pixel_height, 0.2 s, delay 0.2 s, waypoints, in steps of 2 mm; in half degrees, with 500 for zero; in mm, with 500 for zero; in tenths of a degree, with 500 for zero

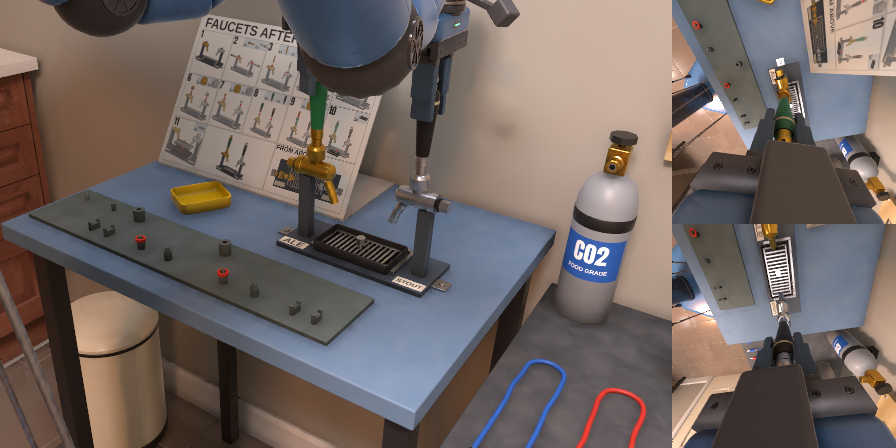R 131 264 847, 0 100 0, 51 0 86, 27. L -12 265 939, 0 100 0, 84 0 54, 27. Base. Camera 1360, 2 46 89, 100 -4 0

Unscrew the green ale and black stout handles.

R427107547499399501473 L318082548500398500473 B500500500
